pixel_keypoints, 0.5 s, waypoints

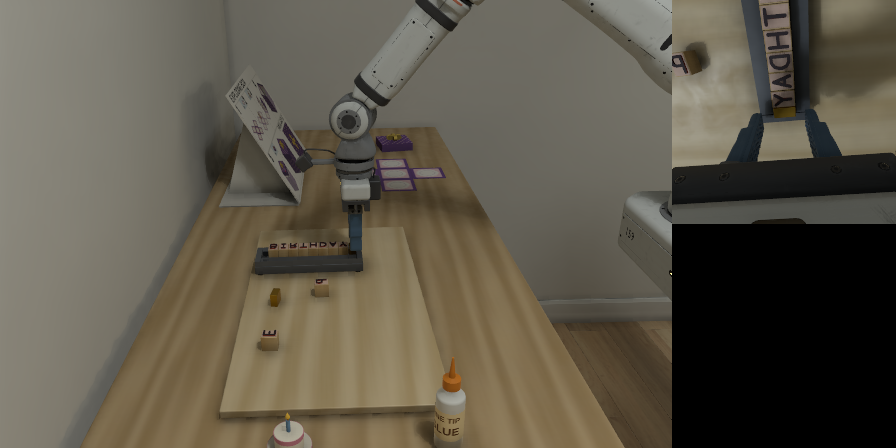R 35 24 1121, 3 91 40, -3 -40 92, 44. Base. Camera 543, -2 -92 -40

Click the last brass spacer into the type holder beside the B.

R475419436476530437480507441 B500500500
